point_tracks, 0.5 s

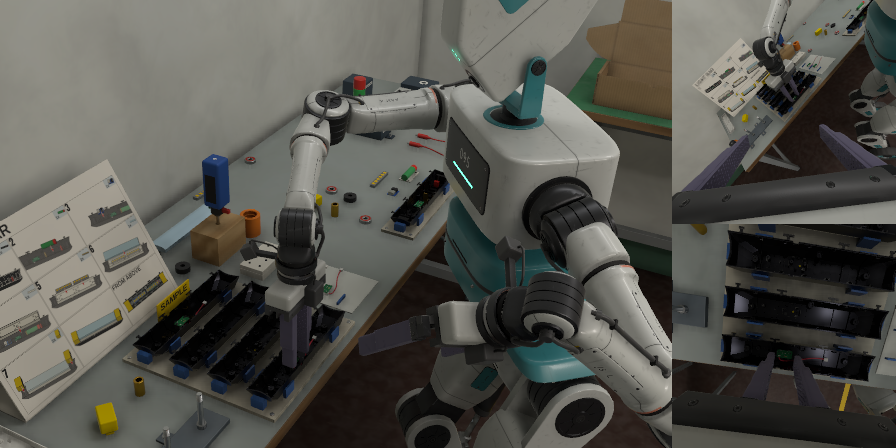R -71 227 1482, -3 85 52, 46 -45 77, 35. L 99 164 1127, -54 29 79, 83 10 54, 128. Base. Camera 1009, 3 -85 -52
0: (295.1, 296.3, 1.420)
1: (287.1, 360.2, 1.461)
2: (302.4, 342.6, 1.503)
10: (468.2, 328.1, 1.033)
11: (450.2, 345.8, 1.168)
12: (363.4, 343.8, 1.087)
base: (0.000, 0.000, 0.000)

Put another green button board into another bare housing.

0: (305.7, 258.4, 1.463)
1: (298.0, 321.8, 1.503)
2: (311.8, 305.7, 1.546)
10: (468.3, 328.0, 1.033)
11: (450.3, 345.7, 1.168)
12: (363.5, 343.7, 1.087)
